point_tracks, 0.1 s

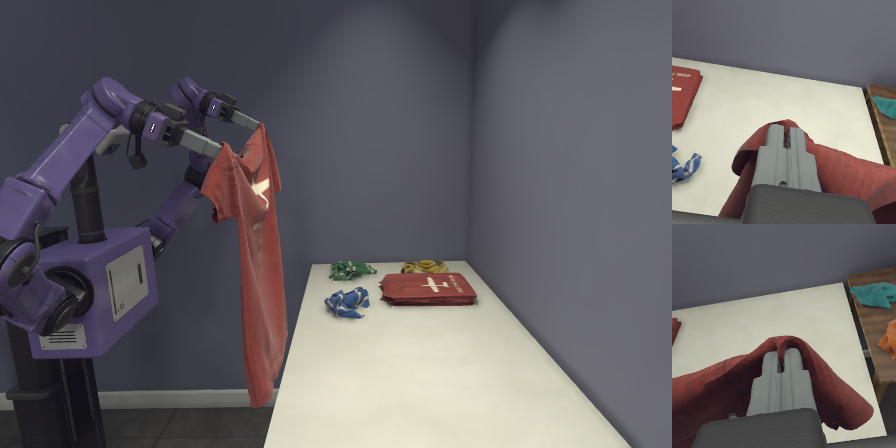R -236 -142 859, 90 40 15, 5 25 -97, 3. L -229 -276 1238, 90 43 -2, -11 17 -98, 3. Base. Camera 1456, -3 -98 -21
0: (154.2, 123.1, 0.841)
1: (215.0, 149.3, 0.870)
2: (212.5, 150.3, 0.848)
10: (215.2, 106.4, 1.241)
11: (252.3, 124.6, 1.227)
12: (254.7, 125.0, 1.249)
base: (0.000, 0.000, 0.000)

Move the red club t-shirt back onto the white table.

0: (158.2, 154.4, 0.848)
1: (216.3, 183.7, 0.877)
2: (214.1, 185.5, 0.857)
10: (217.8, 127.8, 1.248)
11: (253.3, 149.1, 1.237)
12: (255.4, 149.1, 1.258)
